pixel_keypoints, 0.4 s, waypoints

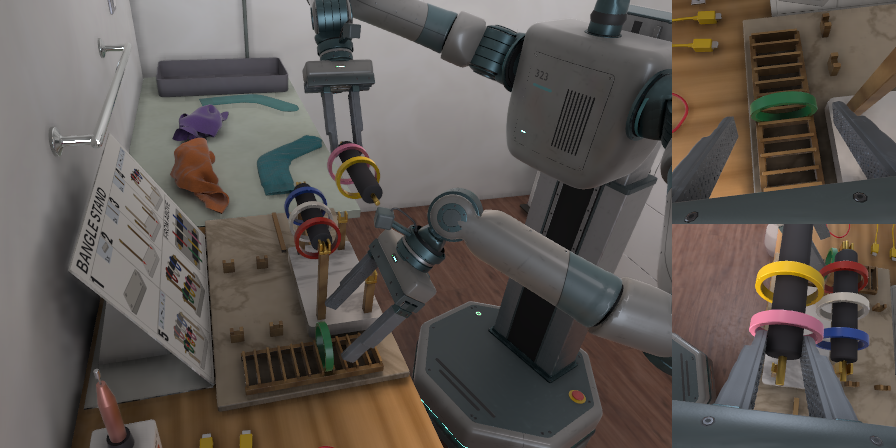R 20 -142 947, 11 99 -3, -97 10 -22, 35. L 11 166 806, -62 70 35, -25 -60 76, 100. Base. Camera 682, 4 -83 -56

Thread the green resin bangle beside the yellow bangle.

R503295500515387495505388503 L538602515484634510500714518 B500500500
